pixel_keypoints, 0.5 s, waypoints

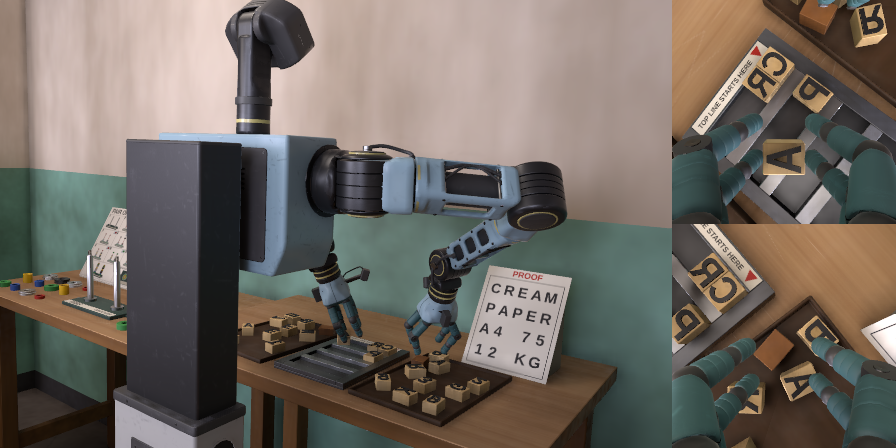R 209 269 1343, -12 86 50, 97 1 23, 47, tips 19 -32 131, 19 31 131, -19 31 131, -19 -31 131. L 34 245 1388, 36 91 21, 1 22 -98, 35, tips 19 26 131, 19 -26 131, -19 -26 131, -19 27 131. Base. Camera 484, 4 -99 -12

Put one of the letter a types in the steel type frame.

R618618502587686484610678506t500500500i500501500m500500500r500500500 L513590509523670488538657484t500500500i500500500m500504500r500495500 B500500500
